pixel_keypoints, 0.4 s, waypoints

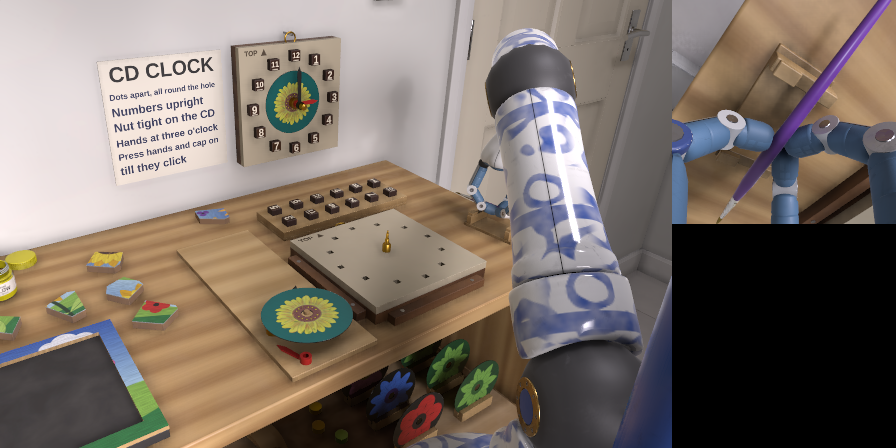R 284 -16 1034, -9 92 38, -68 22 -70, 6, tips 0 -16 133, 8 5 131, -6 4 132. Base. Camera 489, 3 -89 -46

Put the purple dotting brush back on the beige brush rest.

R671399506661493504654497508t500504498i499497499m502497498
